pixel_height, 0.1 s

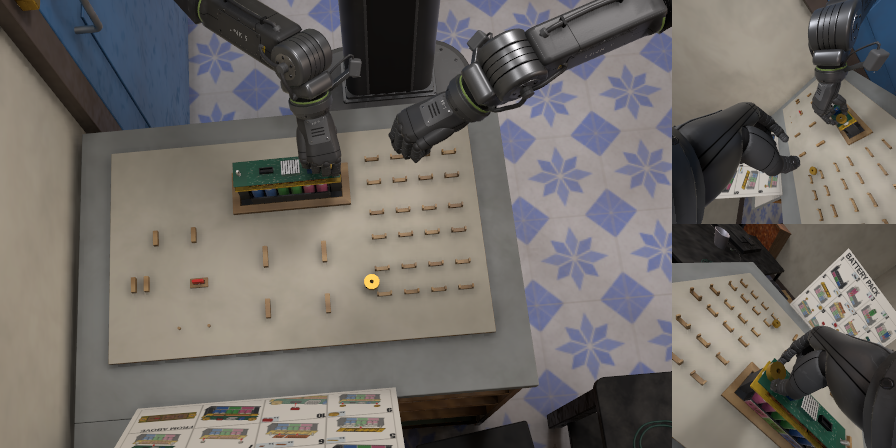R -79 1248 530, 0 100 0, 20 0 -98, 10, tips 10 23 105, 15 54 106, 6 38 58, -8 35 52, -18 33 47. L 48 1081 482, -12 98 -13, 96 15 23, 13, tips 12 -21 105, 13 -57 105, 6 -37 62, -8 -34 55, -18 -32 50. Base. Camera 1364, -5 95 32, 100 6 0

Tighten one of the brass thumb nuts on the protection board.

R330161116500500500490t506505498i498494498m500500499r500500500l500500500 L412144283500500500499t500500500i500500500m500500500r500500499l500500500 B500500500
